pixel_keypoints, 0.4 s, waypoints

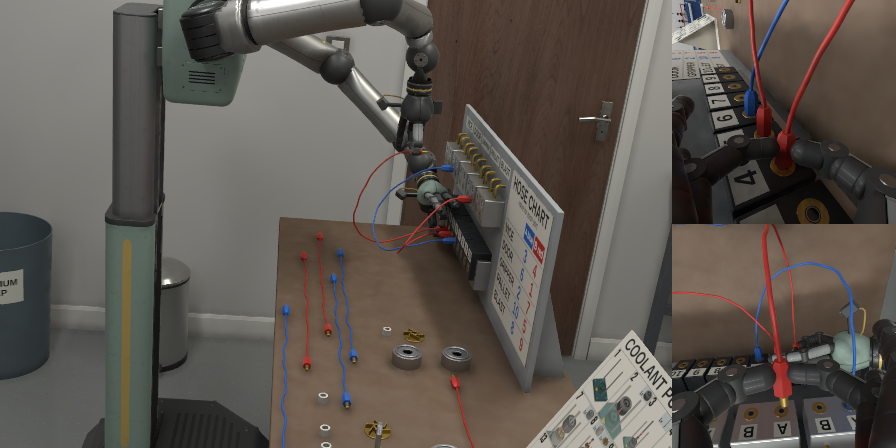R 184 -170 2079, -6 92 40, -6 -40 91, 7, tips 0 -15 128, 23 77 145, 0 10 130, -23 78 145. L 264 13 2182, 14 75 -64, -12 66 75, 7, tips 0 14 129, 23 -78 145, 0 -10 131, -23 -87 141. Base. Camera 818, 9 -94 -34

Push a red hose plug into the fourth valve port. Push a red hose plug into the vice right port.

R581322500577396502575391499t500515491i500500500m500477481r500501500 L598451502608507501609500503t500483489i500499500m500527478r500498499 B500500500
